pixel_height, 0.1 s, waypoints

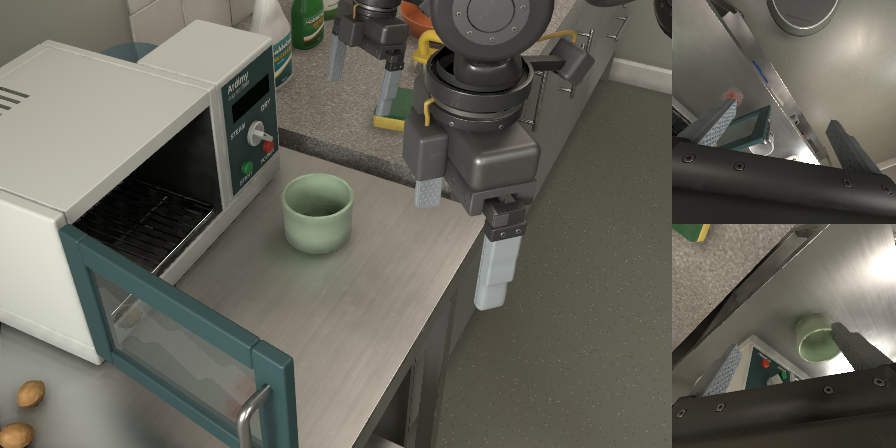R 32 604 1002, -16 98 -12, 58 0 -81, 110. L 93 405 450, 0 100 0, 29 0 -96, 110. Camera 779, 0 65 76, 100 0 0

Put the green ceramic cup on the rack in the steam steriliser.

R371098150493496510500 L457239374
